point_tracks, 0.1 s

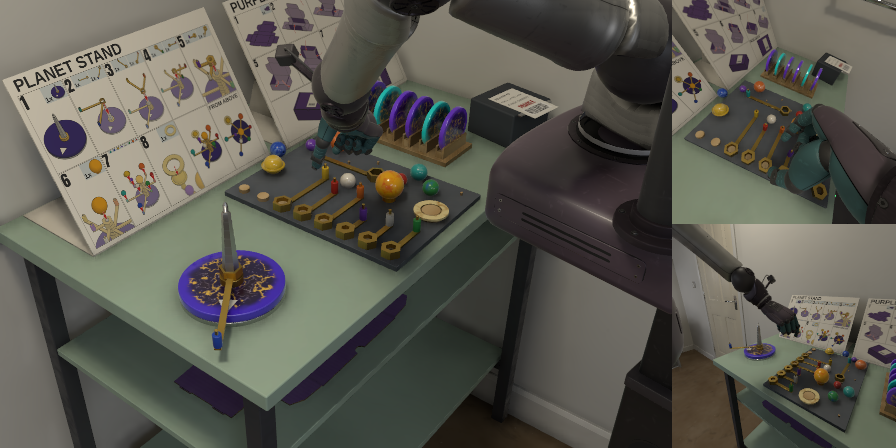R -12 -108 1241, -34 63 69, 55 -46 69, 25, tips 15 19 124, 15 75 126, 6 43 74, -10 40 66, -22 39 59. Base. Camera 764, 0 -83 -56
0: (355.1, 95.6, 1.158)
1: (319.0, 159.3, 1.225)
2: (335.4, 147.6, 1.257)
3: (0.015, 0.019, 0.124)
4: (0.015, 0.075, 0.126)
5: (0.006, 0.043, 0.074)
6: (-0.010, 0.040, 0.066)
7: (-0.022, 0.039, 0.059)
base: (0.000, 0.000, 0.000)

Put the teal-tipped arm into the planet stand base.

0: (383.7, 75.7, 1.237)
1: (350.9, 141.5, 1.294)
2: (360.0, 129.3, 1.330)
3: (0.015, 0.018, 0.124)
5: (0.006, 0.043, 0.073)
7: (-0.022, 0.039, 0.060)
